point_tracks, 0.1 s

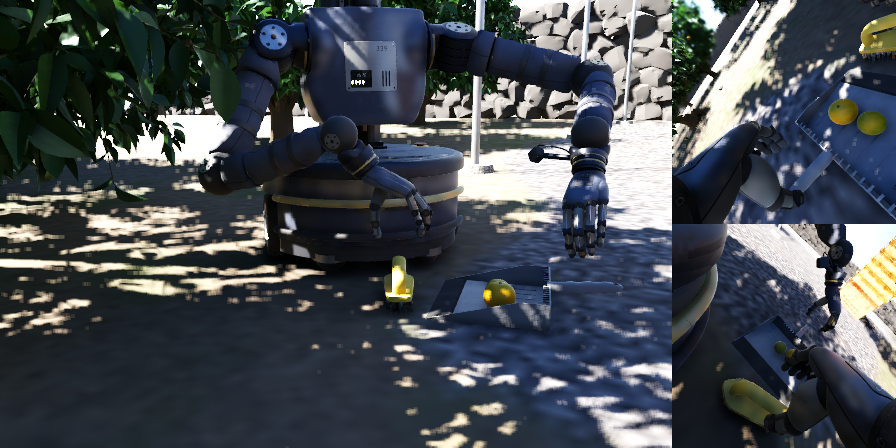R 123 13 1177, 7 98 21, 100 -6 -6, 68, tips 15 6 125, 21 88 125, 4 89 125, -12 89 122, -28 90 109. L 451 39 1102, 14 98 13, 53 -19 82, 68, tips 15 -6 125, 21 -88 125, 4 -88 125, -12 -89 122, -27 -90 108. Camera 409, -1 -98 -21
0: (394.5, 168.9, 1.152)
1: (375.3, 230.7, 1.179)
2: (419.8, 228.1, 1.174)
3: (0.015, 0.006, 0.125)
4: (0.021, 0.088, 0.125)
5: (0.004, 0.089, 0.125)
6: (-0.012, 0.089, 0.122)
7: (-0.028, 0.090, 0.109)
10: (573.4, 179.7, 1.086)
11: (583.4, 239.1, 1.139)
12: (574.0, 249.3, 1.066)
13: (0.015, -0.006, 0.125)
14: (0.021, -0.088, 0.125)
15: (0.004, -0.088, 0.125)
16: (-0.012, -0.089, 0.122)
17: (-0.027, -0.090, 0.108)

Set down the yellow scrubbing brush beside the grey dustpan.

0: (389.9, 154.3, 1.148)
1: (369.9, 216.5, 1.176)
2: (415.9, 213.9, 1.171)
3: (0.015, 0.004, 0.125)
4: (0.021, 0.089, 0.125)
5: (0.004, 0.090, 0.125)
6: (-0.012, 0.090, 0.121)
7: (-0.028, 0.091, 0.108)
10: (580.3, 164.1, 1.077)
11: (590.0, 224.4, 1.131)
12: (580.7, 234.1, 1.056)
13: (0.015, -0.004, 0.125)
14: (0.021, -0.089, 0.125)
15: (0.004, -0.089, 0.125)
16: (-0.012, -0.090, 0.121)
17: (-0.027, -0.091, 0.108)
